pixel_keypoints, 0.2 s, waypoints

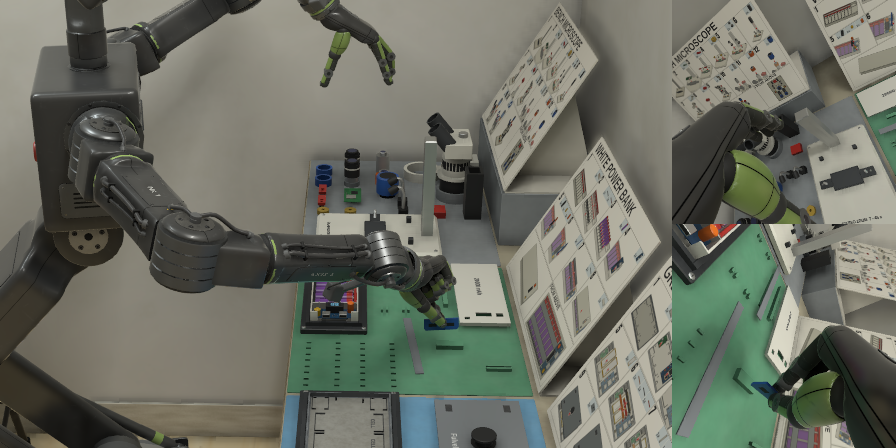R 164 146 1777, 53 75 41, 8 -52 85, 0, tips 15 38 125, 17 51 125, 6 45 63, -10 43 56, -22 42 51. L 38 -262 2028, -1 90 43, -98 7 -16, 96, tips 15 12 123, 21 -106 124, 4 -106 125, -13 -107 122, -28 -104 102. Base. Camera 1743, 1 -90 -43

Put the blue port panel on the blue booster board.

R533540513569628514569617514t501511497i501491497m500500500r500501500l501499500 L521186500488286500551281500 B500500500
